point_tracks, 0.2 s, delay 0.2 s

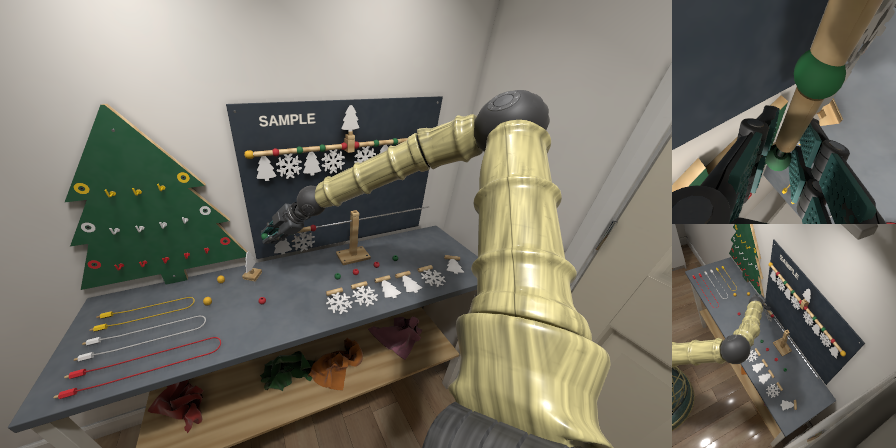R -220 40 880, -66 46 60, 26 89 -38, 22. Base. Head -41 31. Camera 652, 0 -86 -51
0: (289.7, 218.1, 0.808)
1: (269.1, 229.1, 0.888)
2: (271.2, 240.3, 0.872)
base: (0.000, 0.000, 0.000)
head: (-0.713, 0.534)

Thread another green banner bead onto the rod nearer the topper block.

0: (296.6, 217.2, 0.814)
1: (275.6, 228.6, 0.894)
2: (277.6, 238.9, 0.879)
head: (-0.711, 0.534)
